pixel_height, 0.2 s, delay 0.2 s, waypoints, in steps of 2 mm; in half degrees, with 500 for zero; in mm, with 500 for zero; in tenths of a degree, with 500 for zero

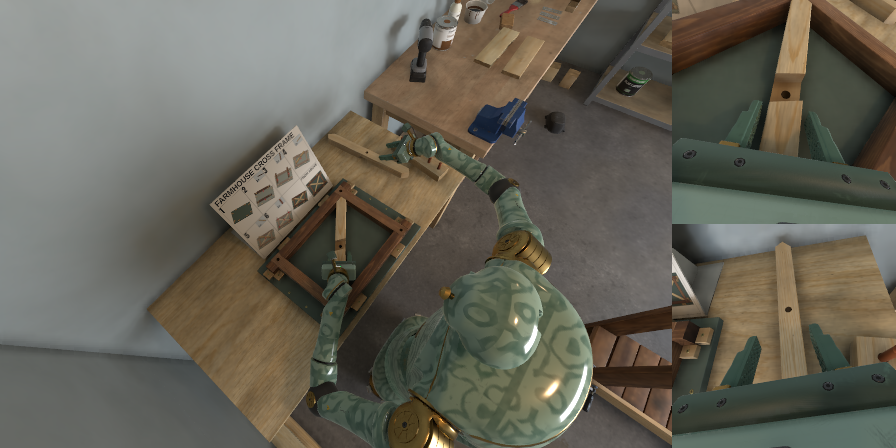R 154 973 813, -70 60 39, 49 0 87, 60. L -38 1021 385, 2 61 79, 100 0 -3, 53. Base. Camera 1912, -5 89 45, 100 5 0

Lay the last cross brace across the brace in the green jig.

R381152459500508498500 L336256460500499500501 B500500500
